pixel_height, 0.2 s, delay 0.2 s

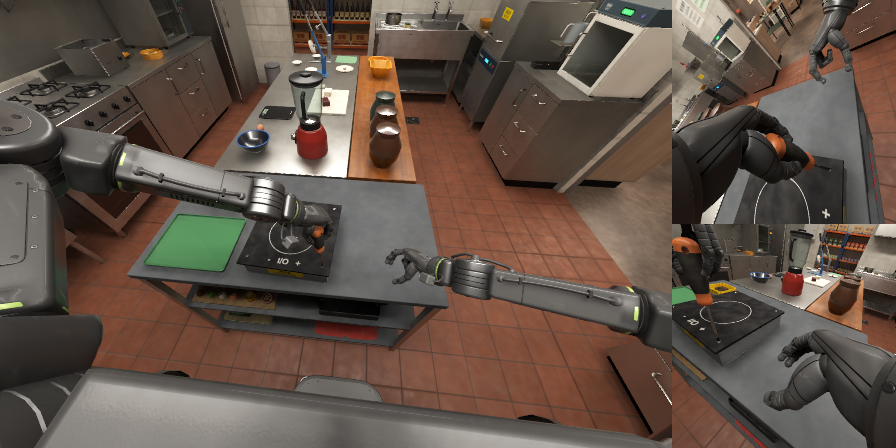R 153 549 275, -52 85 -5, -11 -1 99, 44, tips 13 11 105, 20 68 105, 6 68 105, -8 34 55, -18 33 50. L -44 471 329, -1 100 0, -83 -1 -55, 25, tips 13 -19 104, 20 -56 105, 5 -57 105, -9 -36 47, -18 -35 43. Base. Head 6 52. Camera 722, 0 78 62, 100 0 0

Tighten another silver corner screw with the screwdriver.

R392270172t500500500i500500500r500500499l500500500 L318236250500557499485t500481495i499508498m500510496r500500500l500500500 B500500500
